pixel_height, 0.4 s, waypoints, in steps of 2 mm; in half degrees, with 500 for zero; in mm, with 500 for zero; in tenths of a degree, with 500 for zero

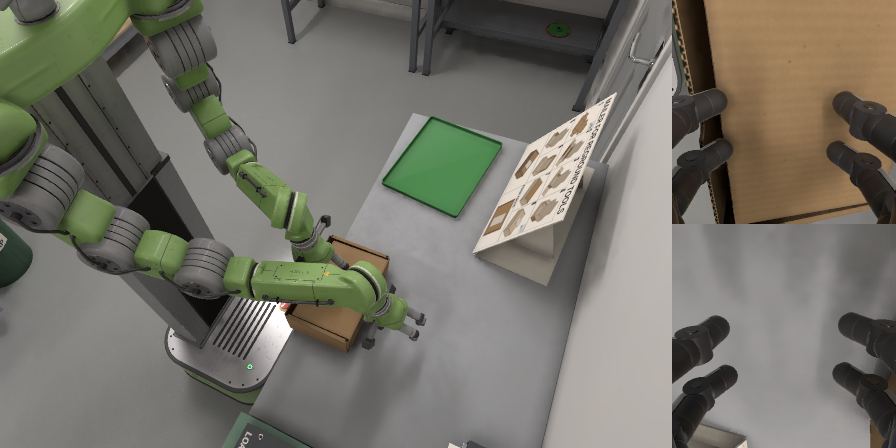R 55 1038 412, 31 95 8, -87 25 43, 67, tips 18 -41 146, 18 42 146, -18 41 146, -18 -41 147. L -109 1010 522, 20 97 -11, 87 -23 -44, 64, tips 19 37 147, 18 -43 146, -18 -43 146, -18 38 147. Base. Camera 1900, -7 83 55, 100 9 0

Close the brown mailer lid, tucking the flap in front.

R398323431500500500501t500500500i500500500m500500500r500500500 L328280438499500497485t500500499i500509502m500508502r500500500 B500500500
